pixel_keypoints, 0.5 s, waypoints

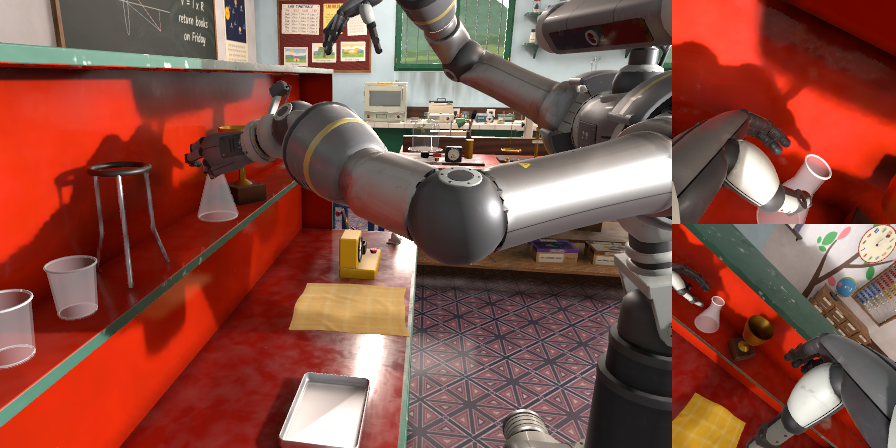R 33 -341 973, 0 96 28, -99 -5 16, 81, tips 13 -10 103, 18 89 104, 3 90 105, -11 90 102, -24 88 86. L -202 -112 844, -31 16 94, 94 -10 33, 50, tips 13 -8 105, 19 -71 106, 6 -70 105, -8 -34 55, -18 -33 50. Camera 1291, 0 -96 -28

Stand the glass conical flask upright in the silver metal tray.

R517142500 L387378552396408542364412548t500491500i500507500m500508500r500500500l500500500
